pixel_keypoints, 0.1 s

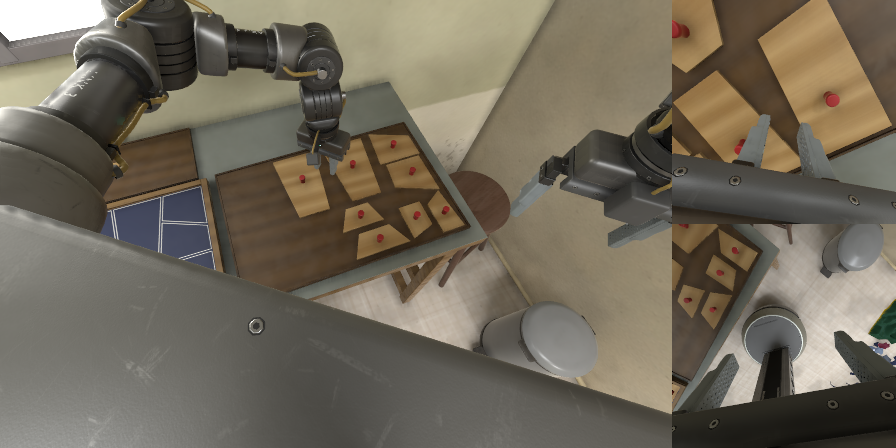R 295 -4 385, 0 46 89, 93 33 -17, 110. L -26 -144 754, 1 44 90, -91 -37 19, 33. Base. Camera 667, 0 -46 -89

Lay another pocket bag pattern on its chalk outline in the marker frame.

R818404500677470500784520500 L507350521497396517516407517 B500500500
